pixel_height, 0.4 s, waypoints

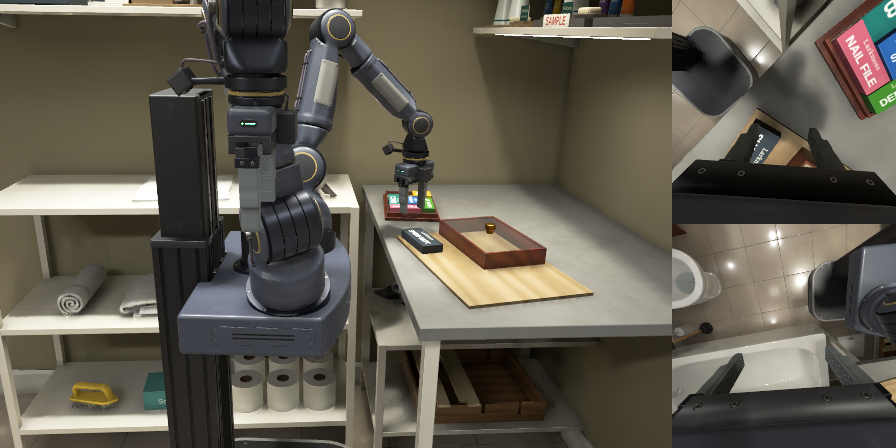R -89 202 668, 0 100 0, 3 0 100, 110. L 211 450 1496, 0 100 0, 71 0 70, 65. Base. Camera 531, 0 32 95, 100 -1 0

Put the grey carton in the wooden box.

R259205329 L421218076500555500500 B500500500
